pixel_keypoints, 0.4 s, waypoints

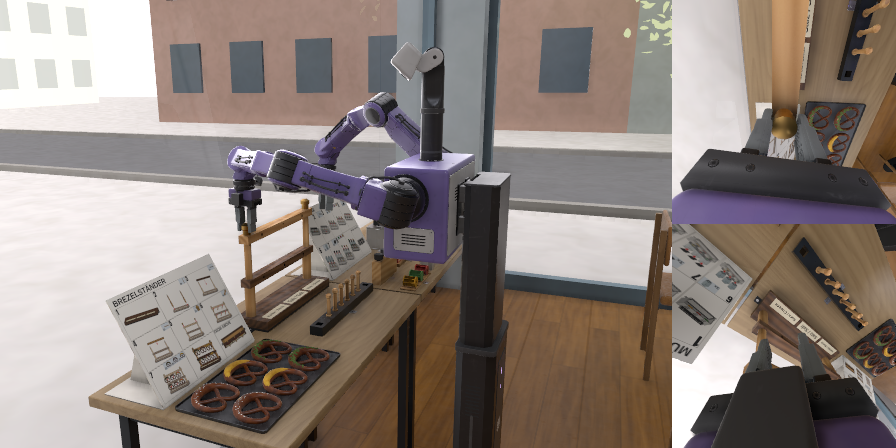R -38 -64 2211, -3 99 11, 48 11 -87, 40. L -280 10 1875, 2 97 24, 85 12 -52, 33. Base. Camera 792, -1 -97 -24

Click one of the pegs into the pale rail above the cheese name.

R505467483497517476513517489 L408447500413504505408503496 B500500500
